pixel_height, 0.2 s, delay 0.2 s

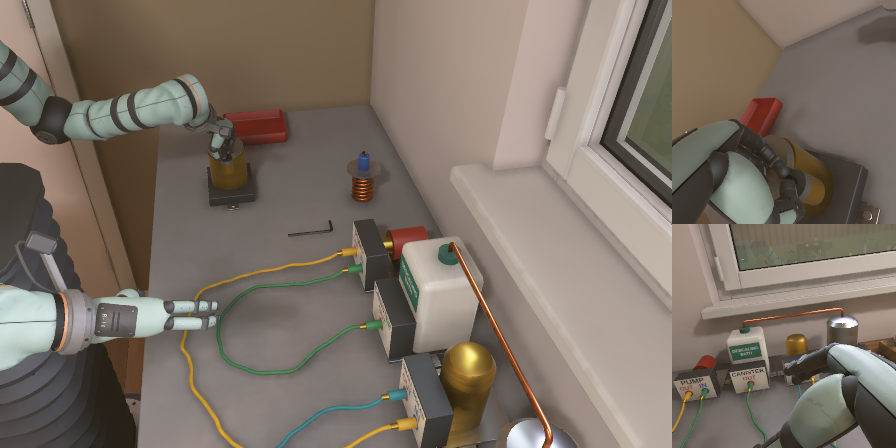R -191 506 469, 21 61 76, 97 -2 -25, 81, tips 13 -10 103, 18 89 104, 3 90 105. L -226 636 1001, 0 100 0, -31 0 -95, 0, tips 14 -31 89, 15 -48 92, 6 -38 52. Base. Camera 751, 1 63 78, 100 -1 0

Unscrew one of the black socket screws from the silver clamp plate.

R174301245500500500500 L225157113500499500504t500503500i500497500m500501501 B500500500
